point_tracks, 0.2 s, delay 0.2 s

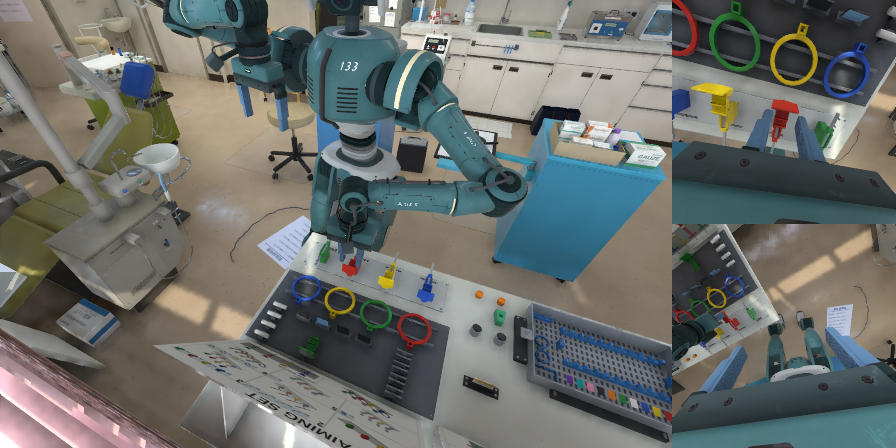R -163 -245 704, 0 73 69, -78 -43 46, 110. L 38 89 785, 0 73 69, -93 -26 28, 33. Base. Camera 1533, 0 -73 -69
0: (254.7, 59.8, 0.622)
1: (284.2, 124.7, 0.675)
2: (246.0, 109.5, 0.734)
10: (351.3, 224.0, 0.702)
11: (340.1, 254.9, 0.792)
12: (359.5, 260.9, 0.778)
base: (0.000, 0.000, 0.000)

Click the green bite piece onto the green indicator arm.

0: (254.6, 59.8, 0.622)
1: (284.1, 124.7, 0.675)
2: (246.0, 109.5, 0.734)
10: (337.9, 229.1, 0.624)
11: (327.1, 262.7, 0.713)
12: (348.4, 269.7, 0.698)
